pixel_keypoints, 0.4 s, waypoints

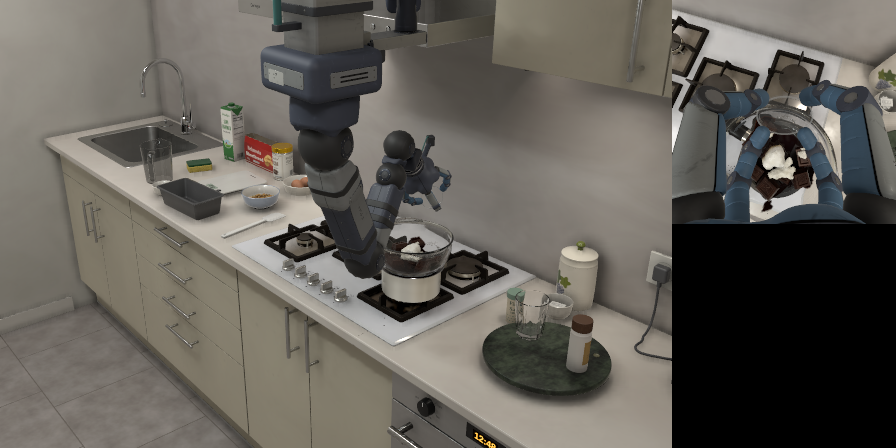R 242 -76 1916, 39 41 83, 32 78 -54, 49, tips 0 -31 146, 33 -1 146, -1 34 146, -33 -1 146. Base. Camera 1903, -1 -92 -40

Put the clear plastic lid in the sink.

R579422500589442498597467502t500504499i494499498m501497499r505500499 B460620491
